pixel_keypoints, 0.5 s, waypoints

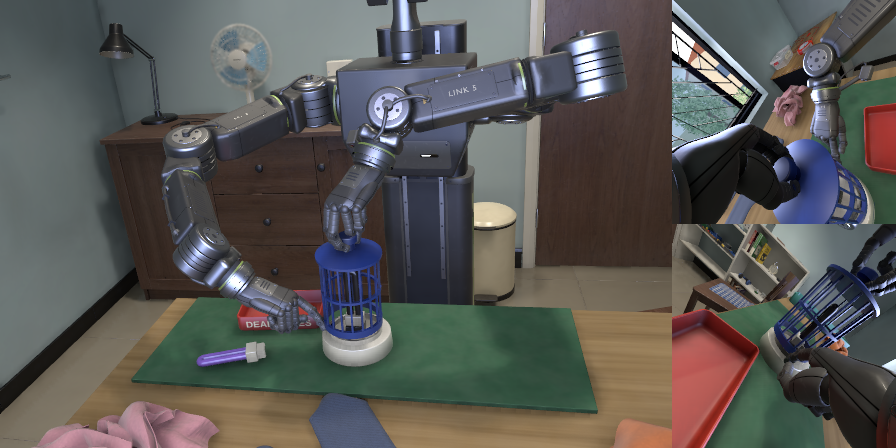R -76 184 986, 24 90 35, 95 -14 -30, 0, tips 27 66 79, 25 96 100, 4 34 53, -8 31 49, -18 31 46. L 19 26 909, 9 92 38, 73 -32 60, 17, tips 13 -24 104, 20 -54 105, 5 -52 105, -8 -33 50, -18 -33 45. Camera 1357, -9 -92 -39

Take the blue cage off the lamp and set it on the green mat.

R436578505447673506458672507t500501499i496470506m500500500r500500500l500500500 L503395491516504488505512497t502478491i498514496m500511495r500500499l500499498
